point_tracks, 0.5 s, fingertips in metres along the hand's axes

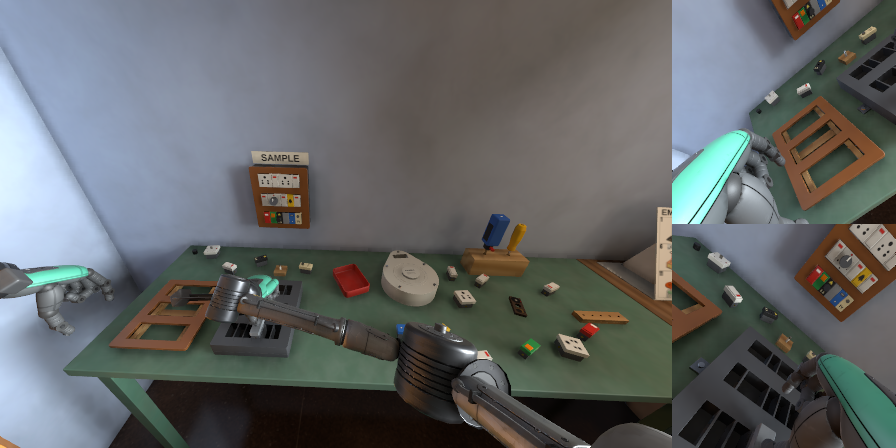R -195 215 575, 0 80 61, -1 -61 80, 37, tips 15 11 124, 15 82 125, 6 44 73, -10 39 64, -21 39 57. L -498 175 452, 0 87 49, -8 49 -87, 43, tips 15 -7 125, 15 -86 126, 6 -44 74, -10 -40 66, -21 -39 60. Base. Head -11 24. Camera 558, 2 -87 -49
0: (248.0, 276.3, 0.503)
1: (255.9, 317.2, 0.553)
2: (261.8, 297.2, 0.598)
3 thumb: (0.015, 0.011, 0.124)
4 index: (0.015, 0.082, 0.125)
5 middle: (0.006, 0.044, 0.073)
6 ring: (-0.010, 0.039, 0.064)
7 little: (-0.021, 0.039, 0.057)
10: (50.9, 263.2, 0.393)
11: (70.9, 323.4, 0.425)
12: (103.2, 297.6, 0.479)
13 thumb: (0.015, -0.007, 0.125)
14 index: (0.015, -0.086, 0.126)
15 middle: (0.006, -0.044, 0.074)
16 ring: (-0.010, -0.040, 0.066)
17 little: (-0.021, -0.039, 0.060)
base: (0.000, 0.000, 0.000)
head: (-0.184, 0.410)

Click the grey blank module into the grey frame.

0: (249.6, 282.4, 0.512)
1: (257.2, 321.9, 0.563)
2: (262.8, 302.1, 0.607)
5 middle: (0.006, 0.044, 0.074)
6 ring: (-0.010, 0.040, 0.066)
7 little: (-0.021, 0.039, 0.059)
10: (50.9, 263.3, 0.393)
11: (70.9, 323.5, 0.425)
12: (103.2, 297.6, 0.479)
14 index: (0.015, -0.087, 0.126)
16 ring: (-0.010, -0.041, 0.066)
17 little: (-0.021, -0.039, 0.059)
